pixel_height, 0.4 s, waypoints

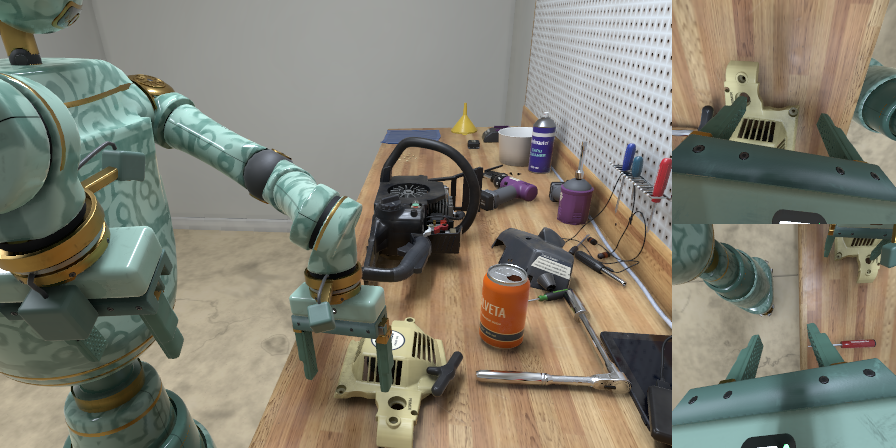R -195 243 313, 1 94 34, 100 -1 -3, 61. L -12 417 451, 6 99 -11, -92 10 37, 95. Camera 475, -3 41 91, 100 6 0

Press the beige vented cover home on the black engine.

R131342232500500500500 L346374055500500500500
